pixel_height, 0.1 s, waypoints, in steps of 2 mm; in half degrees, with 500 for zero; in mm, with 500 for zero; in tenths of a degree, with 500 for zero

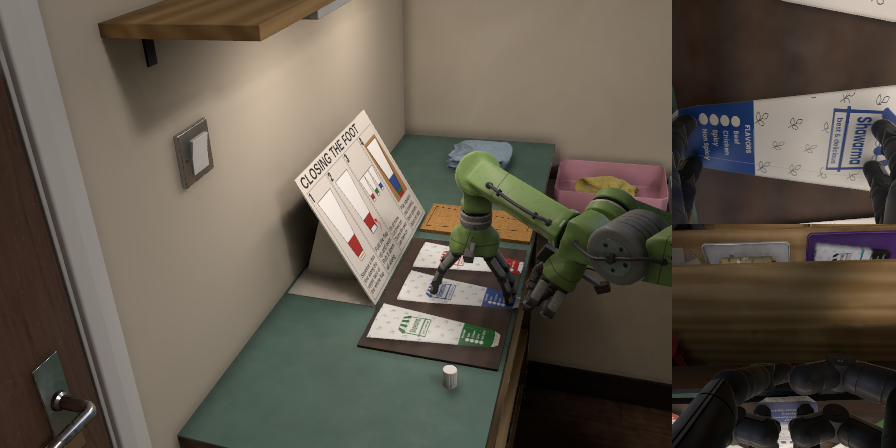R 329 794 1120, -47 87 17, -34 0 -94, 0, tips 0 0 147, 18 11 108, -18 11 108, -18 -11 108. L 224 772 1160, -1 100 1, -94 -1 34, 126, tips 18 74 147, 18 -74 147, -18 -74 147, -18 74 147. Base. Camera 1572, -3 46 89, 100 6 0

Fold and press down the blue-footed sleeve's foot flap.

R529306389500500500500t500500500i500500500m500500500r500500500 L472290398500500501500t500501499i500501500m500501500r500500500 B500499500
